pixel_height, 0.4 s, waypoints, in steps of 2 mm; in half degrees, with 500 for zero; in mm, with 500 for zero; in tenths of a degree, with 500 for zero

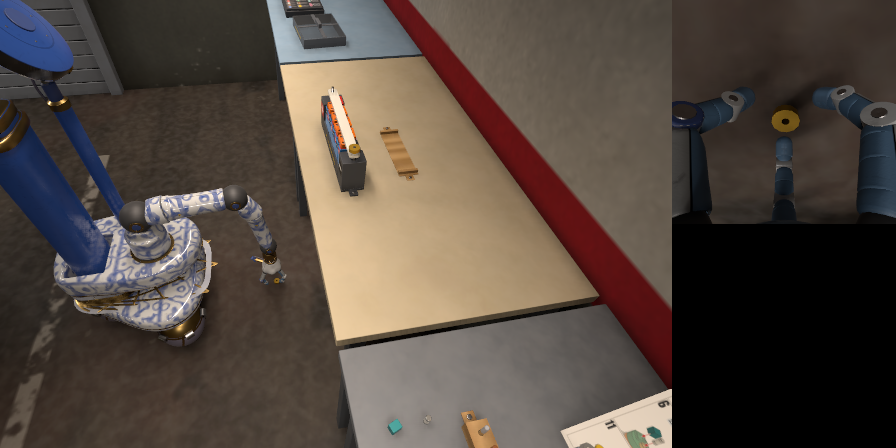R -252 1576 1033, 0 100 0, 75 0 66, 59, tips 0 -38 147, 32 19 146, -32 19 147. Base. Camera 1607, 2 75 66, 100 -3 0

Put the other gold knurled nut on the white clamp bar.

R276279009500500500486t500508500i494496500m507496500 B500500500
